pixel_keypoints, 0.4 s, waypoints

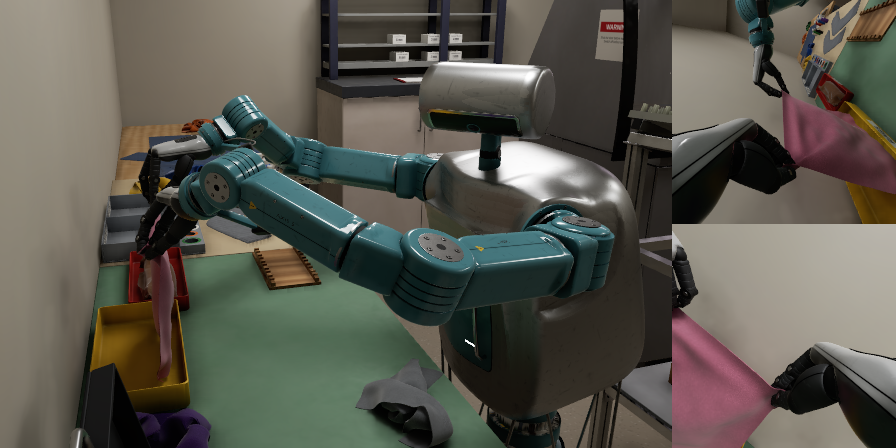R -327 -46 1201, -37 93 7, -86 -31 -41, 0, tips 14 41 125, 24 50 125, 4 51 126. L -279 40 993, -57 78 26, 44 55 -71, 0, tips 16 -44 122, 21 -54 125, 4 -53 125. Base. Camera 589, 0 -95 -31

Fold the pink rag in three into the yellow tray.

R342378502326472503312466501t503522491i495486494m500492496 L354454502315555500312541504t502486494i499511496m500504497 B500500500
